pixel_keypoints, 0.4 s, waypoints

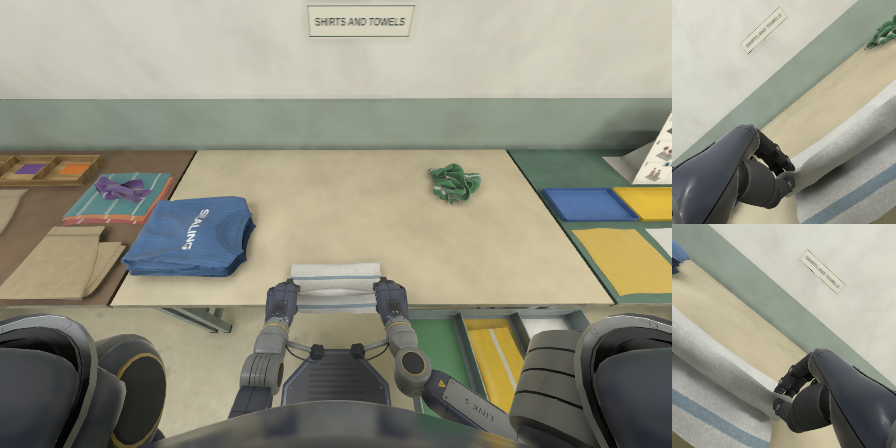R 122 199 654, -2 11 99, -5 -99 10, 1, tips 15 40 123, 21 56 126, 3 57 126, -13 50 122, -28 52 109. L -118 201 651, 2 11 99, -5 99 -11, 1, tips 14 -39 124, 21 -54 127, 4 -54 126, -13 -48 122, -28 -49 109. Base. Head 0 54. Camera 1517, 0 -58 -81

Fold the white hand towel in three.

R551644508541622509540616506t502514495i499488496m501493497r500499500l501499500 L450648509460625510460619507t503483493i499513495m500506497r500500500l500500500 B500500500 E501500
